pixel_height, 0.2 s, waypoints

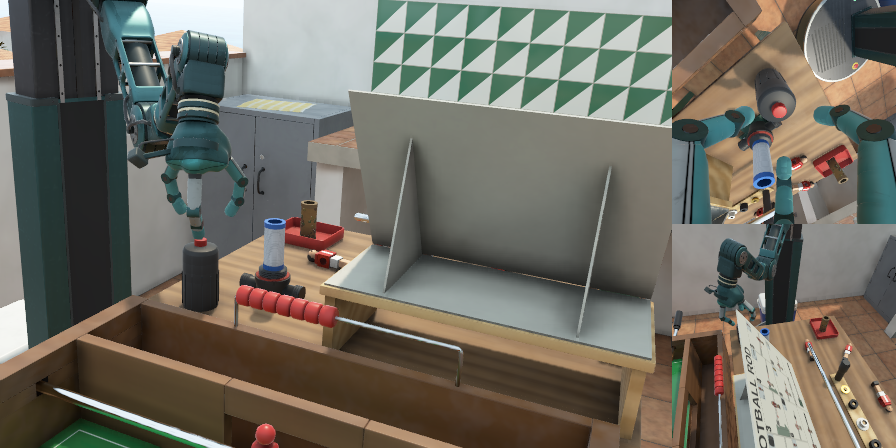R -188 324 1016, 1 96 27, -1 -27 96, 72, tips 0 -44 152, 38 22 152, -38 22 152. Camera 480, 2 31 95, 100 -6 0

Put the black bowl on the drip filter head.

R200219146503500502501t500500500i500500500m500500500
